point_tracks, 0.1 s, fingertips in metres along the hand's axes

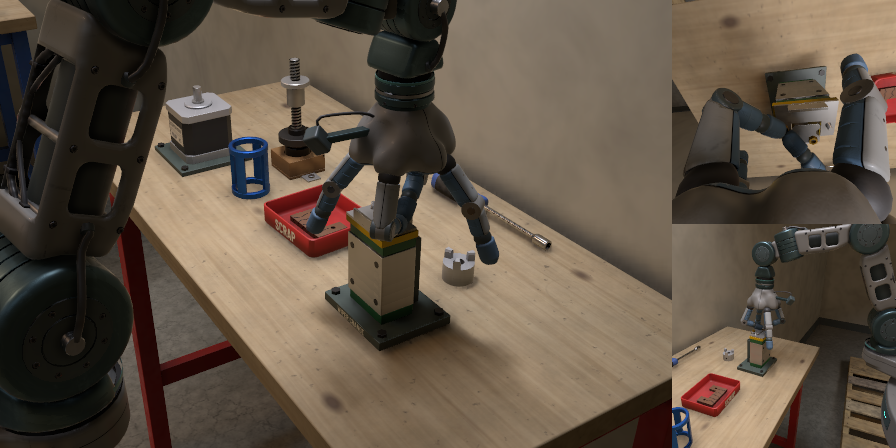R 70 14 900, 1 87 49, 35 -47 81, 2, tips 0 -10 128, 99 0 156, 0 11 127, -98 0 155. Camera 1396, -1 -87 -50
0: (402.0, 135.2, 0.840)
1: (396.0, 240.6, 0.891)
2: (401.7, 231.0, 0.908)
3 thumb: (0.000, -0.010, 0.128)
4 index: (0.099, 0.000, 0.156)
5 middle: (0.000, 0.011, 0.127)
6 ring: (-0.098, 0.000, 0.155)

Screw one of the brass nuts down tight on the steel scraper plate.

0: (401.8, 126.5, 0.840)
1: (394.4, 234.1, 0.887)
2: (402.8, 221.4, 0.911)
3 thumb: (0.000, -0.015, 0.128)
4 index: (0.099, 0.000, 0.155)
5 middle: (0.000, 0.016, 0.127)
6 ring: (-0.099, 0.000, 0.155)
